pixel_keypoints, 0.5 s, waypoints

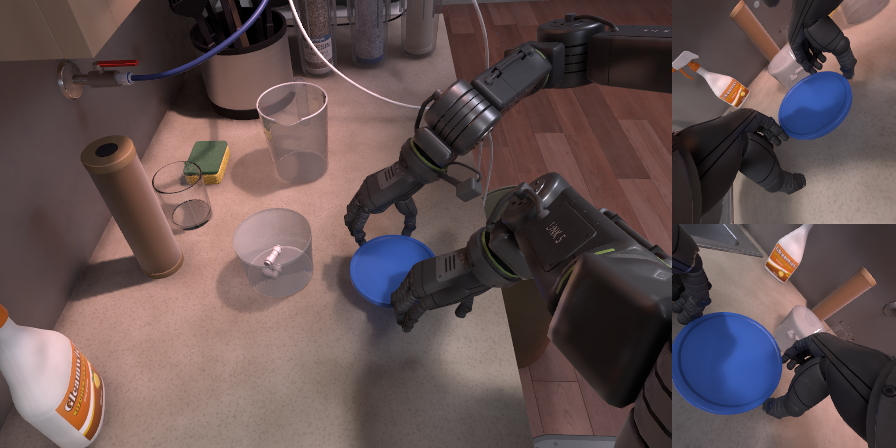R 68 15 707, 7 69 72, -99 12 -1, 51, tips 12 8 104, 18 71 105, 3 70 105, -10 71 102, -23 73 92. L 122 106 614, 7 70 71, 99 4 -14, 49, tips 13 -8 104, 18 -68 105, 3 -70 105, -10 -71 102, -23 -73 92. Camera 1506, -7 -69 -72

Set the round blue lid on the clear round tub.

R469356487502459488456466489t502504500i500496500m500499500r500501500l500500500 L512458487546568488488561492t500500500i503493500m500499501r500500500l500500500
